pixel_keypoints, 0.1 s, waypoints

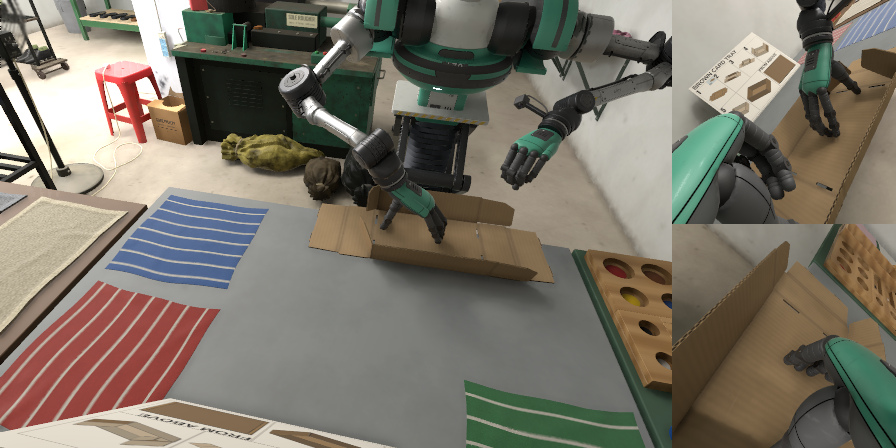R 168 10 838, -4 77 64, 99 13 -9, 96, tips 15 -12 123, 21 104 125, 4 106 125, -12 107 121, -28 102 103. L 377 -91 824, -33 86 39, 68 -8 73, 18, tips 3 -5 123, 20 -38 109, 5 -38 110, -10 -33 107, -18 -34 96. Base. Camera 1357, 5 -76 -65

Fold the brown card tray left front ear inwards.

R583443504546502504598513506t500500500i500501499m499500501r500500500l500502499 L696360498670437495665437501t500501500i499506494m500507492r501507493l502505494 B501500500
